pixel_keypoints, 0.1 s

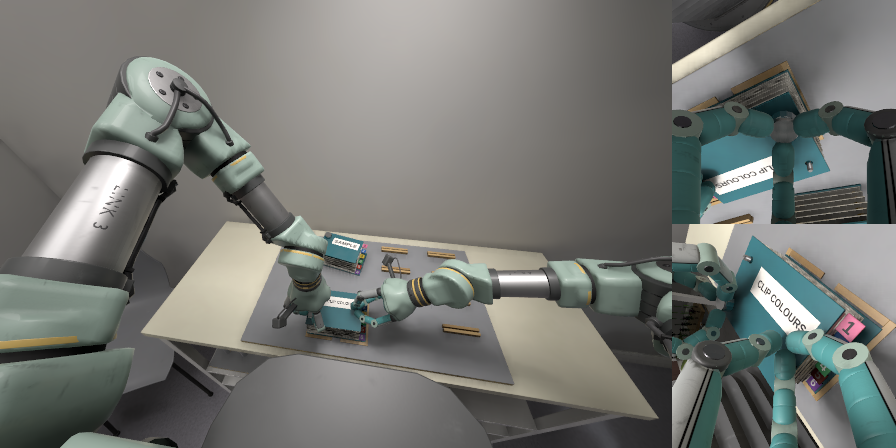R 57 214 571, -76 40 51, 63 63 44, 5, tips 0 -11 147, 9 6 147, -9 6 146. L -60 227 565, 0 74 67, -100 -6 6, 18, tips 0 17 132, 14 -9 133, -15 -9 132. Base. Camera 629, 0 -75 -67

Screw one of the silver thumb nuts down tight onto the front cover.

R564608502517620499525629505t500500500i503503501m498505501 L472593499467632499485633500t500502500i502499500m498499500 B500500500
